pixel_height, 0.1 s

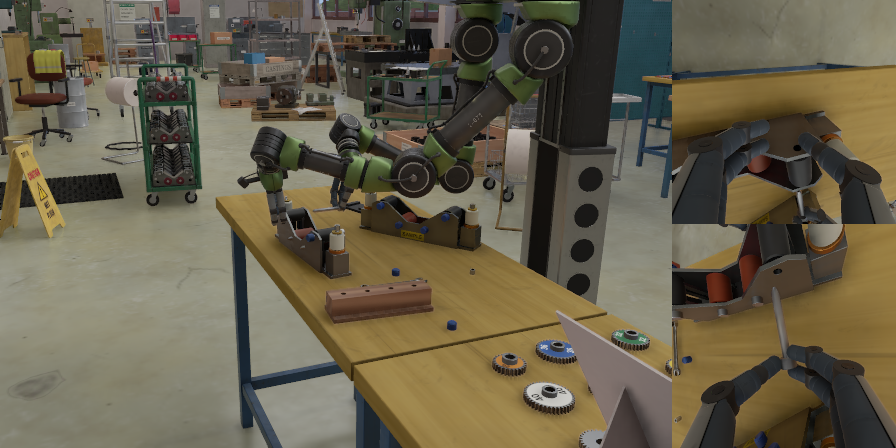R 13 502 1756, -17 90 -40, -36 32 87, 5, tips 0 -11 144, 12 12 146, -12 11 146. L -154 503 1661, 8 97 23, -23 -21 95, 31, tips 0 24 146, 12 -24 146, -12 -23 147. Base. Camera 595, 0 30 95, 100 0 0

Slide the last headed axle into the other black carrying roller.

R336204092501502498495t500511495i500486493m500493497 L275210109492497509501t500500500i500500500m500500500 B500500500
